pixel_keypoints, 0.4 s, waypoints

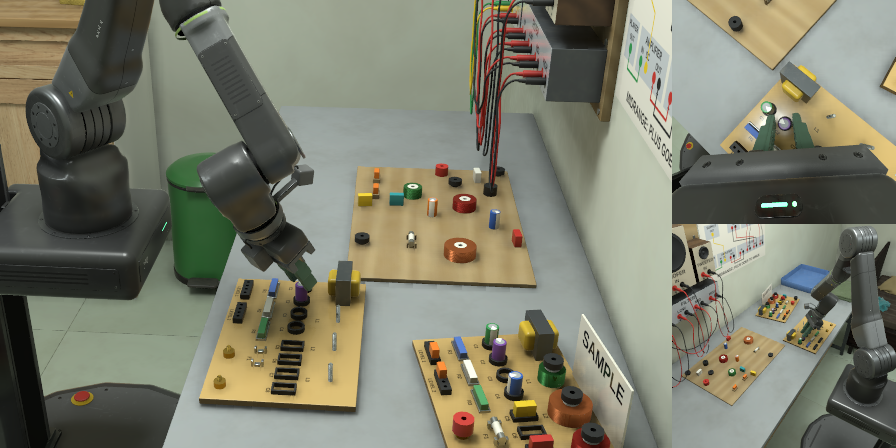R -52 78 1329, 38 61 70, 67 35 -66, 24. Base. Camera 735, 1 -89 -46

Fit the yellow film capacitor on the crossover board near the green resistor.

R448436538470510532488528529 B500500500
